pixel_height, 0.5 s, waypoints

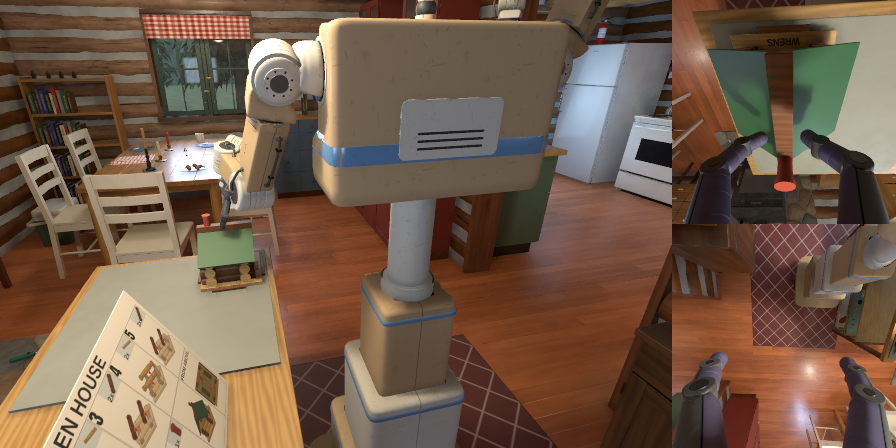R 468 76 1130, 0 100 0, -97 0 -24, 126, tips 0 -74 146, 0 74 147. L -354 447 1050, -30 95 -5, 24 2 -97, 38, tips 0 27 146, 0 -27 146. Base. Camera 635, 0 40 92, 100 1 0

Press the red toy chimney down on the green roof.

R497090559500500500500i500500500 L210217204499500495500t500500500i500501500
